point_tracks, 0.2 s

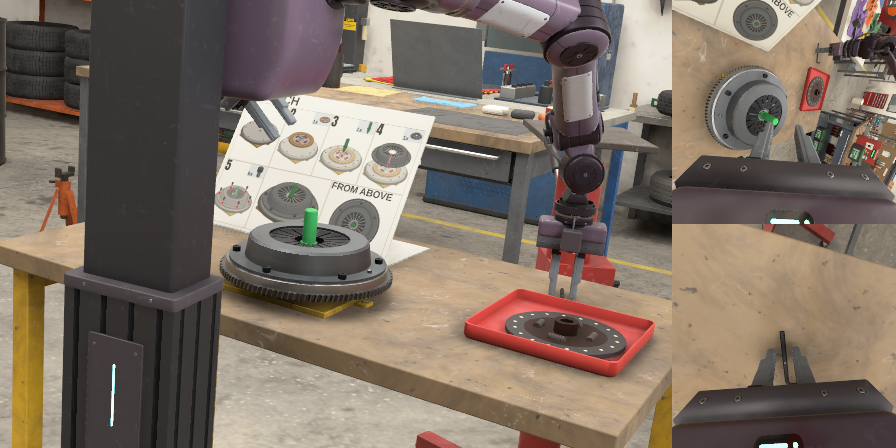R 391 112 1671, -9 97 24, 97 14 -20, 24. L -92 -164 1611, 58 81 -9, 71 -56 -43, 30. Base. Camera 1296, 9 -97 -24
0: (572.3, 220.7, 1.642)
1: (549.0, 286.1, 1.675)
2: (574.9, 290.0, 1.667)
10: (238.1, 66.9, 1.622)
11: (289.7, 115.2, 1.600)
12: (269.1, 133.3, 1.621)
base: (0.000, 0.000, 0.000)

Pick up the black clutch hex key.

0: (572.3, 220.9, 1.641)
1: (556.1, 287.3, 1.673)
2: (567.9, 289.0, 1.669)
10: (238.1, 67.0, 1.622)
11: (289.7, 115.3, 1.600)
12: (269.1, 133.4, 1.622)
